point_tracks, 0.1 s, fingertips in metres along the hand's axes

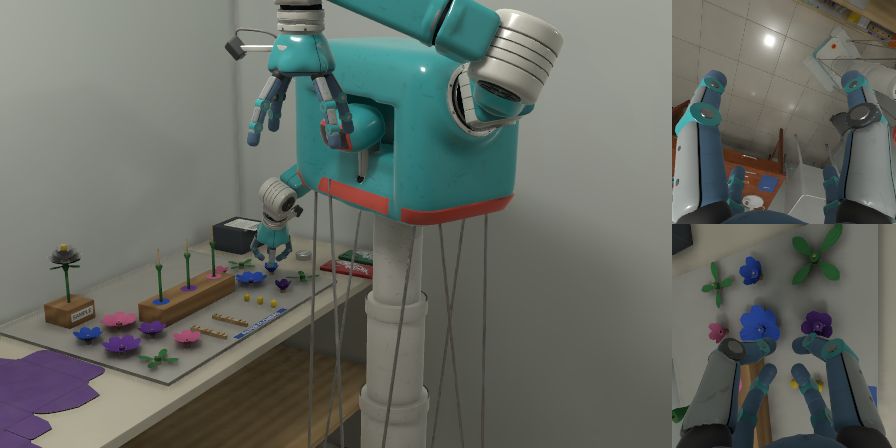R -165 82 2102, -14 69 71, 7 72 -69, 26, tips 0 -19 123, 20 0 123, 0 20 123, -20 0 123. L -44 -121 1094, 0 96 29, -57 -23 78, 126, tips 0 73 123, 73 0 123, 0 -73 123, -73 0 123. Base. Camera 1590, 0 -96 -29
0: (273.3, 222.8, 2.017)
1: (269.2, 248.9, 2.118)
2: (269.4, 262.6, 2.087)
3 thumb: (0.000, -0.019, 0.123)
4 index: (0.020, 0.000, 0.123)
5 middle: (0.000, 0.020, 0.123)
6 ring: (-0.020, 0.000, 0.123)
10: (300.4, 36.9, 1.060)
11: (272.7, 122.7, 1.151)
12: (333.5, 139.4, 1.037)
13 thumb: (0.000, 0.073, 0.123)
14 index: (0.073, 0.000, 0.123)
15 middle: (0.000, -0.073, 0.123)
16 ring: (-0.073, 0.000, 0.123)
base: (0.000, 0.000, 0.000)

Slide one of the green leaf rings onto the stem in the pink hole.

0: (278.0, 219.2, 2.040)
1: (276.7, 248.5, 2.136)
2: (274.9, 261.0, 2.102)
3 thumb: (0.000, -0.019, 0.124)
5 middle: (0.000, 0.019, 0.123)
6 ring: (-0.019, 0.000, 0.124)
10: (300.2, 36.9, 1.059)
11: (272.7, 122.7, 1.151)
12: (333.4, 139.3, 1.037)
